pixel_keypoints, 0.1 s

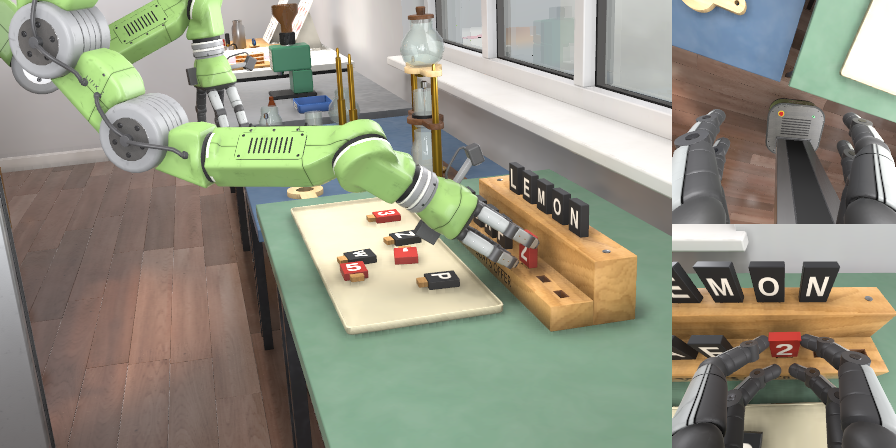R 243 31 1143, 84 47 28, 17 26 -95, 33, tips 18 -23 147, 18 26 147, -18 13 144, -18 -11 144. L -217 -174 1622, 15 95 28, 45 19 -87, 126, tips 18 74 147, 18 -74 147, -18 -74 147, -18 74 147. Base. Camera 460, -8 -95 -31

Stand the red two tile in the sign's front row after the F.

R606470500668523502683541498t500498500i500501500m500503500r500497500 L376272500 B500500500
